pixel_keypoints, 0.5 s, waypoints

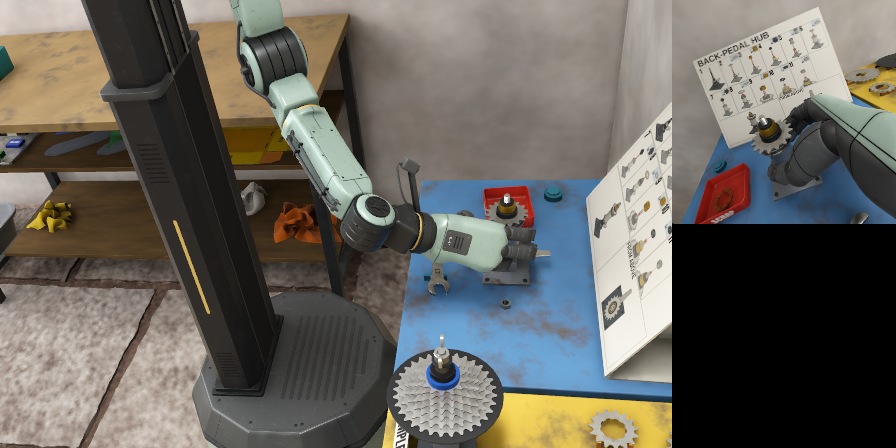R 284 15 1165, 59 -1 81, 77 31 -56, 53, tips 19 20 149, 30 92 150, 8 92 150, -13 49 80. Base. Camera 1679, -14 -77 -62

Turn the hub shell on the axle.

R636514500651504497683520503t500507500i500492500m500494500r500500500 B500500500
